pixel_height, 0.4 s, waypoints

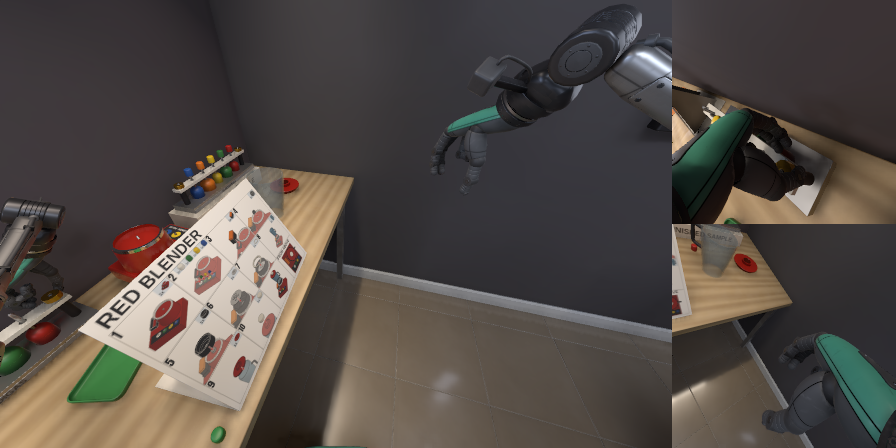R 218 200 385, -1 100 -1, -26 1 97, 63, tips 15 7 125, 24 85 125, 6 85 125, -10 40 66, -22 39 59. L -679 459 300, 0 100 1, 76 -1 64, 30, tips 25 -27 124, 23 -73 125, 7 -72 126, -9 -41 66, -22 -39 60. Base. Head 0 36. Camera 566, 0 63 77, 100 0 0

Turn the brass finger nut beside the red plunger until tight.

R450176367500500500501t500500500i500500500m500500500r500500500l500500500 L044294107499487500506t489507501r500500500l500500500 B500500500 E499499
